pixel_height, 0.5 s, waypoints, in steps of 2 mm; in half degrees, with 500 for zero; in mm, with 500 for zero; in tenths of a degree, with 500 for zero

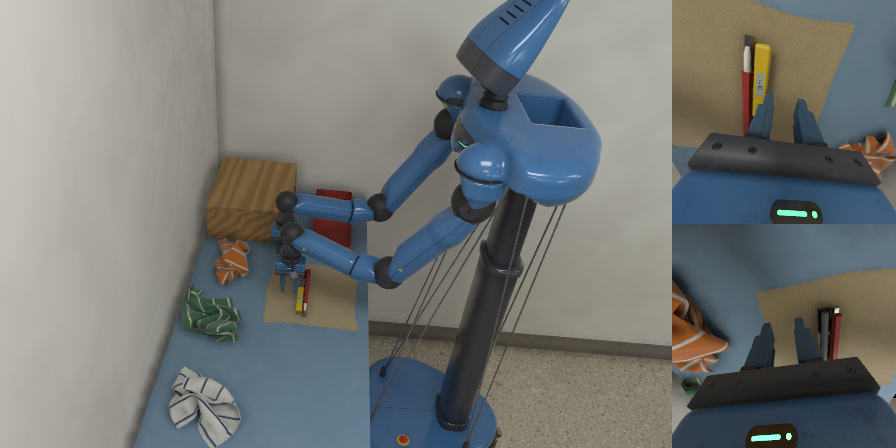R -64 1335 1624, 0 100 0, 100 0 -3, 30. L -39 1345 1470, 0 100 0, -100 0 3, 31. Base. Camera 2245, 5 59 81, 100 -9 0

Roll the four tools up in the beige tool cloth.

R278267439500500500500 L272296439500500500500 B500500500
